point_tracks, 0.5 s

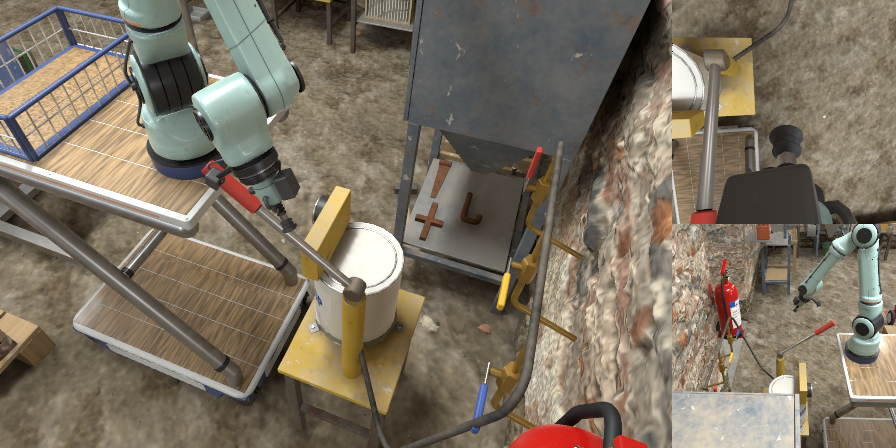R -72 7 738, 38 80 46, -18 55 -82, 40. Camera 1649, -1 -66 -75
0: (253.4, 160.3, 0.682)
1: (293.5, 216.9, 0.762)
2: (283.6, 238.6, 0.713)

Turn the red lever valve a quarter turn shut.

0: (324.7, 164.4, 0.732)
1: (368.4, 211.5, 0.803)
2: (364.8, 232.0, 0.754)
